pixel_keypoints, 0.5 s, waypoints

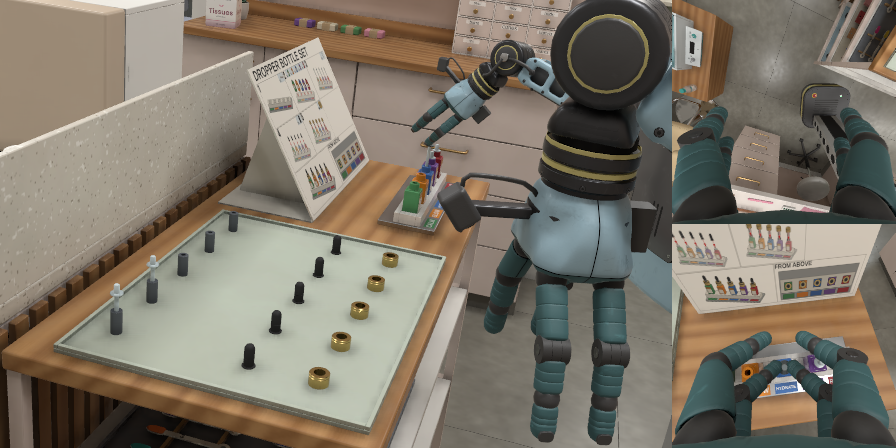R 179 -182 1682, -67 55 50, 39 -31 87, 23, tips 19 -20 131, 19 20 131, -19 10 132, -19 -9 132. L 144 97 592, -10 92 37, -6 -38 92, 112, tips 19 66 131, 19 -66 131, -19 -66 131, -19 66 131. Base. Camera 1459, 10 -92 -38

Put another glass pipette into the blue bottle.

R631336509583394511589388507t500500500i500500500m500491496r500509496 L741468500680639500735792500 B500500500
